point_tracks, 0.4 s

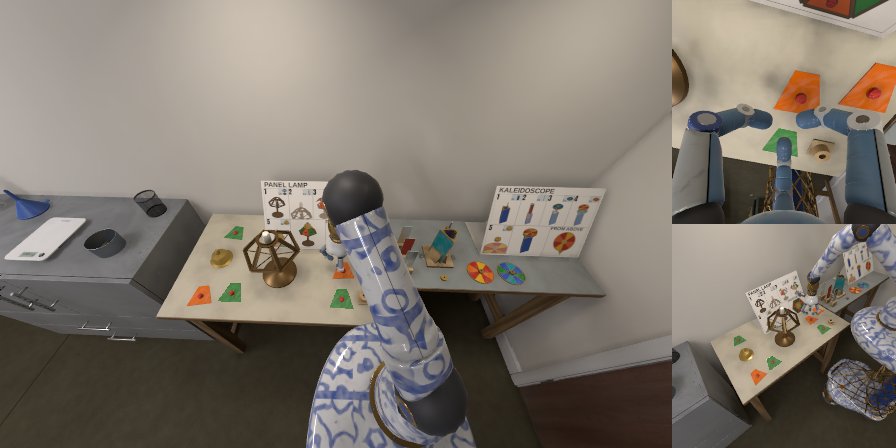R 4 145 868, -3 67 74, 95 26 -19, 29, tips 0 -22 132, 20 11 133, -19 11 133. Base. Camera 833, 0 -66 -75
0: (337.4, 241.5, 0.779)
1: (330.1, 258.5, 0.873)
2: (342.1, 262.3, 0.863)
3: (0.000, -0.022, 0.132)
4: (0.020, 0.011, 0.133)
5: (-0.019, 0.011, 0.133)
base: (0.000, 0.000, 0.000)

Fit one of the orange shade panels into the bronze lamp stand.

0: (342.1, 249.7, 0.823)
1: (336.2, 263.8, 0.921)
2: (346.7, 269.4, 0.904)
3: (0.000, -0.023, 0.132)
4: (0.020, 0.012, 0.133)
5: (-0.020, 0.012, 0.133)
